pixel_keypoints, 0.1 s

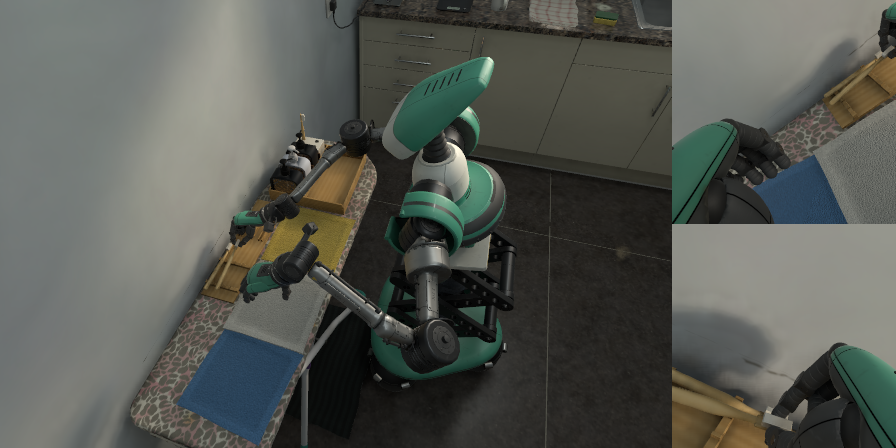R -318 59 1390, -37 76 54, -91 -41 -5, 0, tips 15 36 124, 16 56 125, 7 45 63, -10 43 56, -22 42 51. L -157 163 1035, 4 64 77, 95 21 -22, 59, tips 15 -10 124, 21 -84 125, 4 -84 125, -12 -84 122, -28 -86 109. Base. Camera 1903, -5 -65 -76

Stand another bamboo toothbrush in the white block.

R411479492404524492399521492t501510497i502490496m500500500r500500500l500500500 L426557500450606499418593501t500499500i500501500m500500500r500500500l500500500 B500500500
